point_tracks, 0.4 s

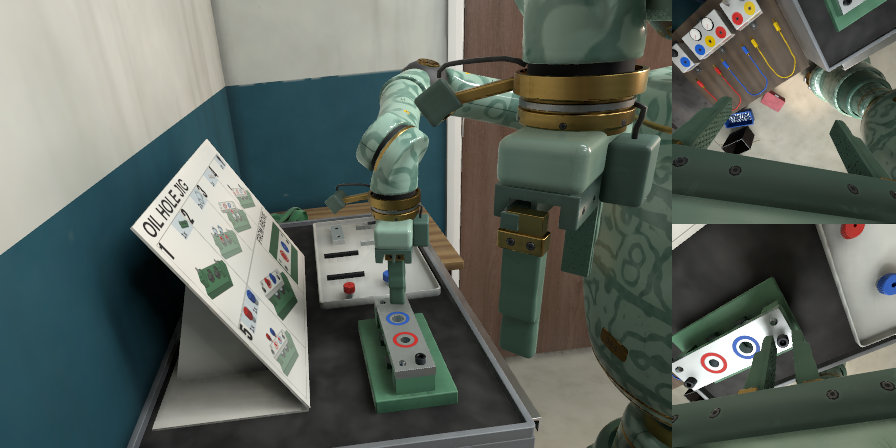R 89 96 672, 8 92 39, 18 -40 90, 19. L 153 48 329, 8 92 39, 65 -34 68, 110. Base. Camera 1388, -9 -92 -39
0: (393.9, 212.5, 0.625)
1: (396.0, 296.5, 0.654)
2: (397.5, 282.4, 0.689)
10: (571.1, 121.3, 0.283)
11: (577.9, 255.5, 0.373)
12: (514.9, 337.5, 0.285)
base: (0.000, 0.000, 0.000)

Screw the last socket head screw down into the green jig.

0: (393.4, 212.3, 0.625)
1: (404.4, 295.0, 0.655)
2: (388.6, 283.8, 0.687)
10: (570.9, 121.0, 0.283)
11: (577.8, 255.2, 0.374)
12: (514.7, 337.0, 0.286)
